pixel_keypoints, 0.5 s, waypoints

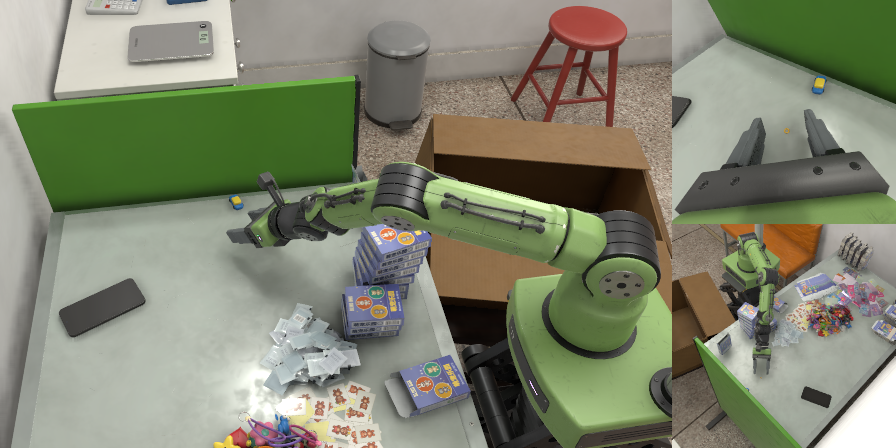R -187 5 1416, -66 6 75, 58 -59 56, 56. Camera 1836, 1 -69 -73

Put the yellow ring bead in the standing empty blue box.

R438509520398525526412505513
